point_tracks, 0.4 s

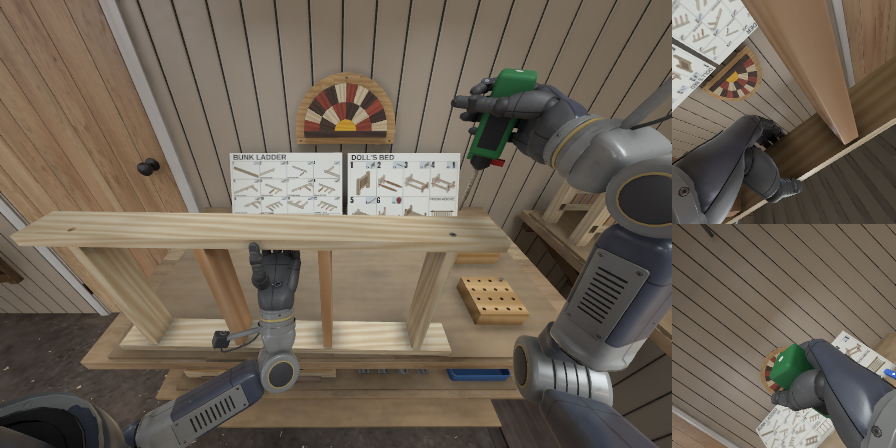R 193 -183 350, -78 -41 47, 63 -54 56, 1, tips 12 25 127, 23 46 112, 4 36 104, -12 45 116, -40 76 104. L -125 17 406, -2 -81 -59, 2 59 -81, 63, tips 15 -8 124, 20 -86 125, 3 -86 125, -12 -86 122, -27 -80 109. Base. Head 12 36. Camera 1409, 0 -81 -59
0: (573.0, 111.7, 0.293)
1: (466.8, 97.3, 0.344)
2: (471.5, 93.7, 0.356)
3: (0.012, 0.025, 0.127)
4: (0.023, 0.046, 0.112)
5: (0.004, 0.036, 0.104)
6: (-0.012, 0.045, 0.116)
7: (-0.040, 0.076, 0.104)
10: (272.3, 281.5, 0.477)
11: (253.3, 250.3, 0.372)
12: (265.0, 219.1, 0.440)
13: (0.015, -0.008, 0.124)
14: (0.020, -0.086, 0.125)
15: (0.003, -0.086, 0.125)
16: (-0.012, -0.086, 0.122)
17: (-0.027, -0.080, 0.109)
base: (0.000, 0.000, 0.000)
head: (0.208, 0.628)

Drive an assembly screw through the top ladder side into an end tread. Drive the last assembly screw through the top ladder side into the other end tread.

0: (561.4, 155.7, 0.358)
1: (476.2, 134.9, 0.418)
2: (481.2, 131.2, 0.428)
3: (0.012, 0.050, 0.122)
4: (0.019, 0.037, 0.107)
5: (0.002, 0.023, 0.089)
6: (-0.011, 0.040, 0.113)
7: (-0.040, 0.075, 0.105)
10: (272.1, 281.2, 0.475)
11: (254.3, 246.3, 0.377)
12: (263.8, 220.9, 0.432)
13: (0.020, -0.071, 0.098)
14: (0.021, -0.049, 0.117)
15: (0.005, -0.066, 0.121)
16: (-0.012, -0.078, 0.121)
17: (-0.027, -0.081, 0.109)
